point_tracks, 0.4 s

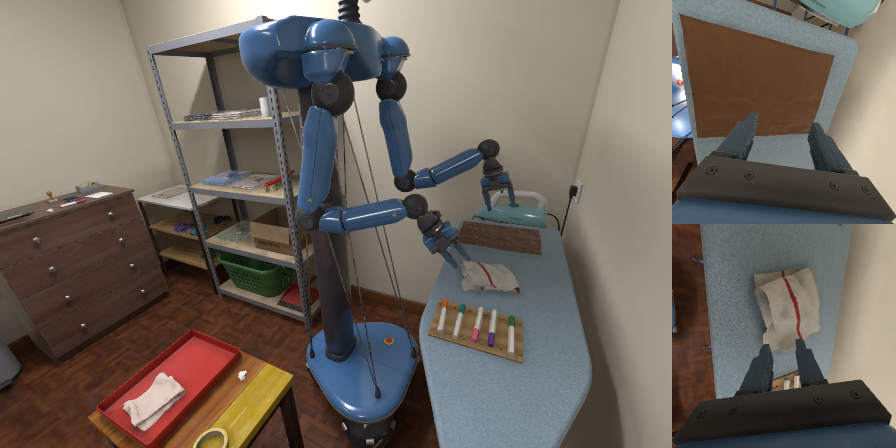R 380 110 918, 67 72 18, 71 -56 -42, 33. L 638 -71 1157, 35 91 24, 80 -15 -59, 71. Base. Camera 1476, -8 -91 -41
0: (435.1, 230.7, 0.896)
1: (451.3, 263.1, 0.929)
2: (466.8, 254.3, 0.907)
10: (493.3, 175.2, 1.128)
11: (513.6, 202.3, 1.131)
12: (487.2, 206.7, 1.184)
base: (0.000, 0.000, 0.000)

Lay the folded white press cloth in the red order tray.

0: (448.3, 219.7, 0.877)
1: (455.9, 255.4, 0.919)
2: (474.4, 248.5, 0.897)
10: (493.5, 175.3, 1.128)
11: (513.8, 202.4, 1.131)
12: (487.4, 206.8, 1.184)
